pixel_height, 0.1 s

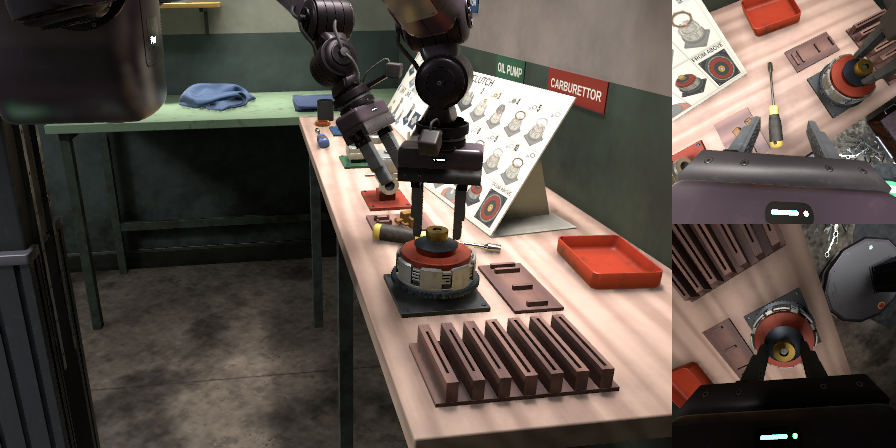R 141 313 797, 0 100 0, -97 0 25, 44. L 95 284 989, 48 84 -25, -47 0 -88, 66. Base. Camera 388, 0 36 93, 100 1 0

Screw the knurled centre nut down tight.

R436227075500446500500 L392170104 B500500500
